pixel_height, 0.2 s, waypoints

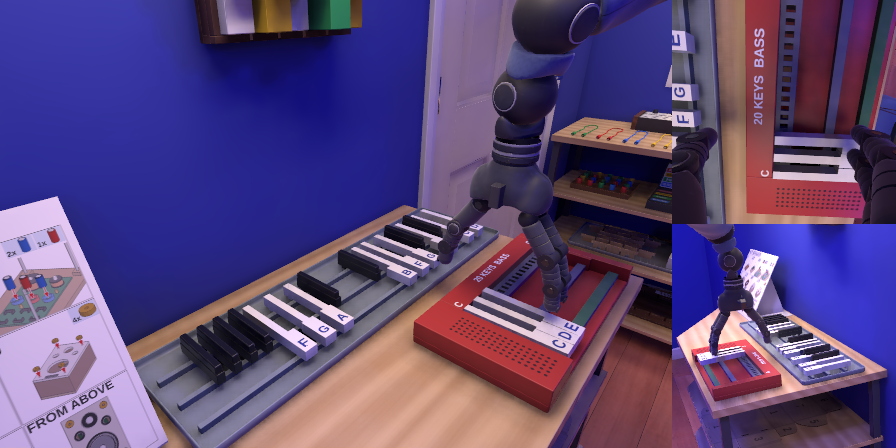R 237 361 570, 0 100 -1, 72 0 -69, 152, tips 0 -89 177, 15 87 178, -15 88 178. Base. Camera 438, -1 43 90, 100 3 0

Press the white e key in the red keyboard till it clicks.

R484270068501500500500t500499500i500499500m500499500 B500500500
